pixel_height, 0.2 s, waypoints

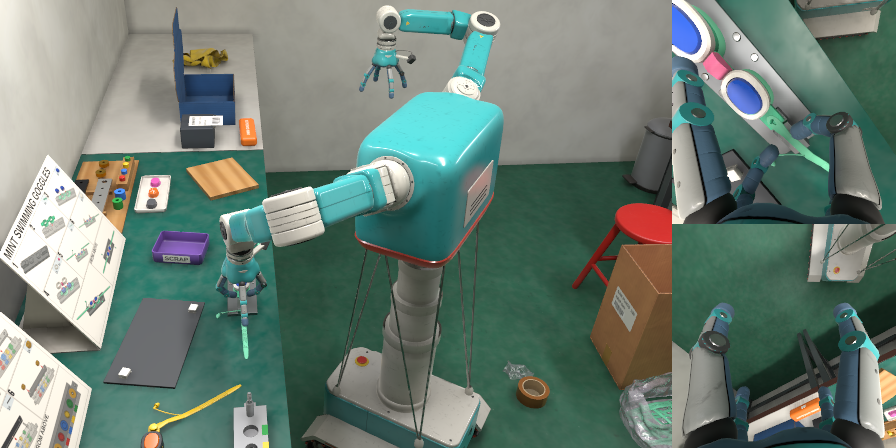R 183 788 1987, 1 100 -1, -96 1 -29, 126, tips 0 -73 123, 72 0 123, 0 72 123, -72 0 123. L -183 1009 1196, -2 99 10, 98 0 19, 22, tips 0 18 111, 97 0 108, 0 -17 111, -97 0 108. Base. Camera 1043, 2 55 83, 100 -4 0

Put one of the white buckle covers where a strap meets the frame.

R382085255 L240289052492500498501t500500500i499500501m500500500r500500500 B500500500
